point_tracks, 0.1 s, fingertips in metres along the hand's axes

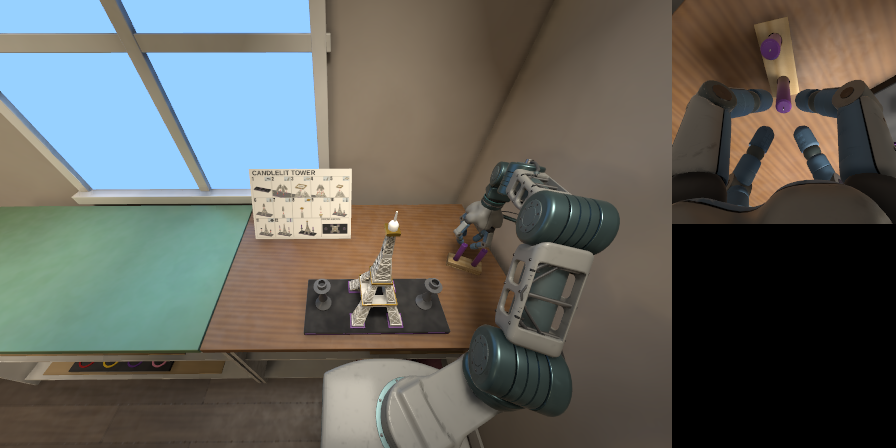R 475 53 800, 0 71 71, -99 12 -12, 39, tips 0 -29 158, 29 0 157, 0 29 157, -29 0 157. Base. Head 0 45. Camera 753, 0 -71 -71
0: (483.9, 212.9, 0.715)
1: (475.5, 236.6, 0.804)
2: (460.4, 238.8, 0.796)
3 thumb: (0.000, -0.029, 0.158)
4 index: (0.029, 0.000, 0.157)
5 middle: (0.000, 0.029, 0.157)
6 ring: (-0.029, 0.000, 0.157)
base: (0.000, 0.000, 0.000)
head: (0.001, 0.788)

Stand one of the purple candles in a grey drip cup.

0: (482.7, 214.3, 0.721)
1: (474.6, 237.7, 0.809)
2: (459.5, 239.8, 0.802)
4 index: (0.030, 0.000, 0.157)
5 middle: (0.000, 0.030, 0.157)
6 ring: (-0.030, 0.000, 0.157)
